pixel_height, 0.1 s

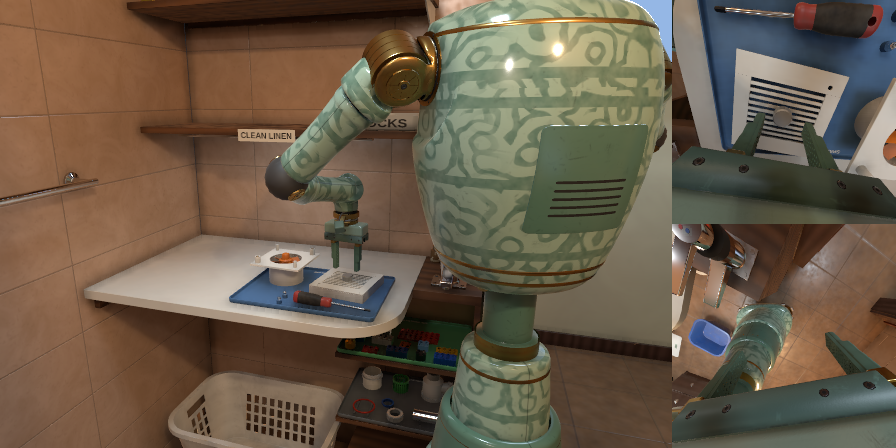R 464 313 1133, 0 100 0, 92 0 40, 110. L 27 442 1215, 1 100 1, -90 0 44, 52. Base. Camera 514, 0 26 97, 100 0 0

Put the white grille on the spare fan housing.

R521226201 L346272049500500500500 B500500500
